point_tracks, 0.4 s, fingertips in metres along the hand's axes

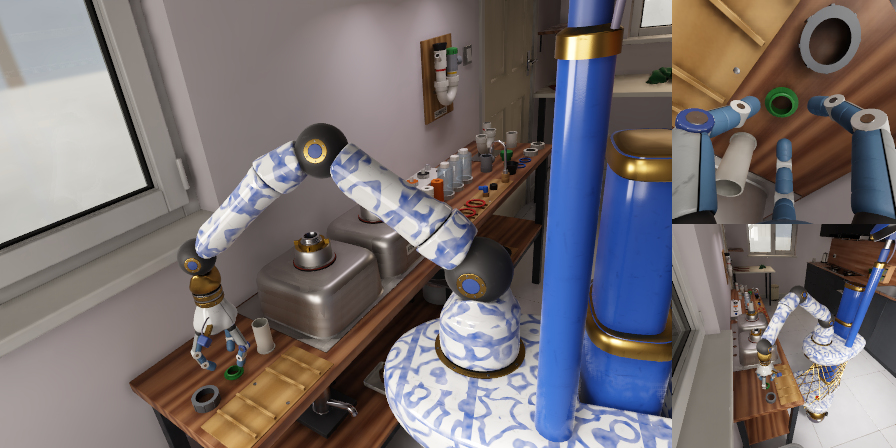R -237 290 977, 14 90 41, -88 -8 47, 54, tips 0 -35 147, 30 17 147, -30 17 147. Base. Camera 688, -14 -90 -42
0: (212.8, 310.7, 0.928)
1: (239.7, 359.4, 0.960)
2: (213.9, 351.9, 0.995)
3 thumb: (0.000, -0.035, 0.147)
4 index: (0.030, 0.017, 0.147)
5 middle: (-0.030, 0.017, 0.147)
base: (0.000, 0.000, 0.000)

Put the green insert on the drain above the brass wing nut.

0: (215.5, 315.8, 0.933)
1: (242.0, 364.1, 0.965)
2: (216.2, 356.4, 1.000)
4 index: (0.031, 0.017, 0.147)
5 middle: (-0.030, 0.018, 0.147)
